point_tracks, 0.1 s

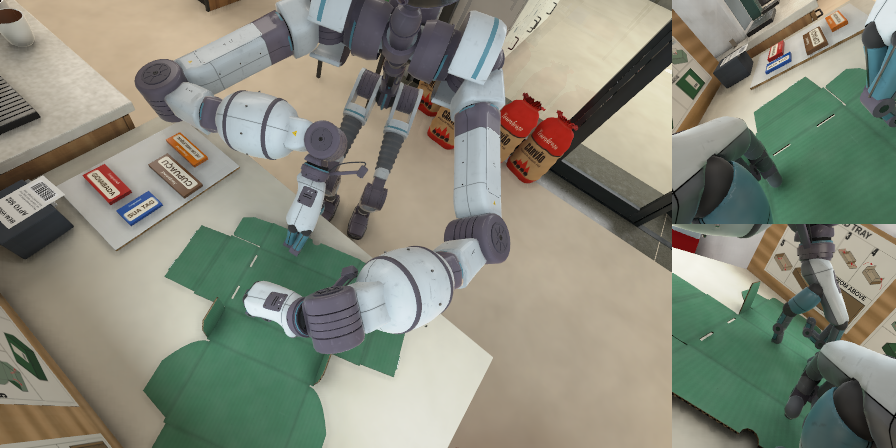R -88 45 806, -22 63 75, -32 68 -67, 18, tips 25 29 137, 26 82 135, 8 54 93. L -138 195 701, -16 51 85, 92 39 -5, 41, tips 21 -18 153, 20 -104 154, 9 -54 87. Base. Camera 740, 16 -50 -85
0: (307.3, 209.0, 0.716)
1: (302.5, 235.6, 0.818)
2: (296.5, 246.6, 0.793)
3: (0.025, 0.029, 0.137)
4: (0.026, 0.082, 0.135)
5: (0.008, 0.054, 0.093)
10: (270.7, 295.7, 0.600)
11: (283.8, 319.1, 0.700)
12: (258.0, 307.8, 0.703)
13: (0.021, -0.018, 0.153)
14: (0.020, -0.104, 0.154)
15: (0.009, -0.054, 0.087)
base: (0.000, 0.000, 0.000)

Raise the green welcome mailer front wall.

0: (305.4, 209.5, 0.697)
1: (299.6, 238.7, 0.794)
2: (295.6, 245.9, 0.778)
3: (0.024, 0.037, 0.132)
5: (0.008, 0.054, 0.094)
10: (269.6, 299.8, 0.616)
11: (285.1, 322.6, 0.715)
12: (258.9, 311.3, 0.721)
13: (0.022, -0.013, 0.153)
14: (0.022, -0.103, 0.155)
15: (0.009, -0.054, 0.083)
